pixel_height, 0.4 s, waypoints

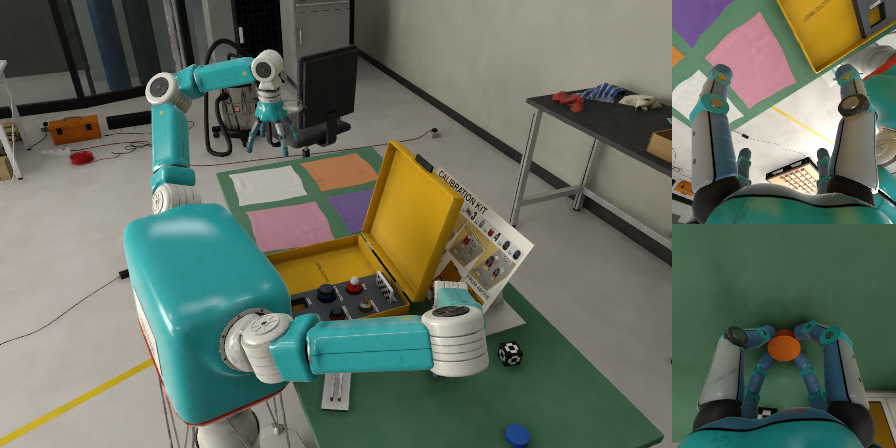R 236 939 798, 0 100 0, 41 0 91, 33, tips 0 -22 124, 24 0 123, 0 24 124, -24 0 123. L -177 595 1288, 0 100 0, 52 0 -86, 126, tips 0 73 123, 73 0 123, 0 -73 123, -73 0 123. Base. Camera 952, 0 56 83, 100 1 0

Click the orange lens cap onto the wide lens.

R439364013500500500482t500514494i483500493m500481492r518500493 L273142358 B500500500
